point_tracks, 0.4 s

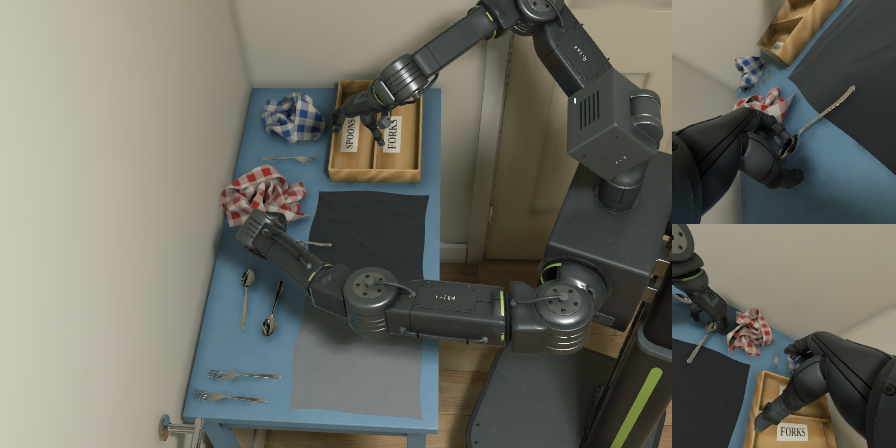R 46 -181 1581, 8 60 79, -89 -31 33, 81, tips 13 -10 103, 18 89 104, 3 90 105, -11 90 102, -24 88 86. L -127 42 1687, -2 59 80, -12 80 -59, 42, tips 13 -12 104, 20 -66 105, 5 -67 105, -8 -34 56, -18 -33 50. Base. Camera 2154, -8 -60 -79
0: (354.1, 90.6, 1.486)
1: (380.3, 140.9, 1.564)
2: (335.7, 127.4, 1.597)
3: (0.013, -0.010, 0.103)
4: (0.018, 0.089, 0.104)
5: (0.003, 0.090, 0.105)
6: (-0.011, 0.090, 0.102)
7: (-0.024, 0.088, 0.086)
10: (274.3, 208.9, 1.591)
11: (274.1, 254.2, 1.669)
12: (278.8, 231.1, 1.705)
13: (0.013, -0.012, 0.104)
14: (0.020, -0.066, 0.105)
15: (0.005, -0.067, 0.105)
16: (-0.008, -0.034, 0.056)
17: (-0.018, -0.033, 0.050)
base: (0.000, 0.000, 0.000)

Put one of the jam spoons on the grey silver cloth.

0: (354.2, 90.7, 1.485)
1: (380.3, 141.0, 1.564)
2: (335.7, 127.5, 1.597)
10: (274.3, 209.9, 1.593)
11: (274.0, 255.1, 1.671)
12: (278.7, 232.0, 1.707)
15: (0.005, -0.066, 0.105)
16: (-0.008, -0.034, 0.055)
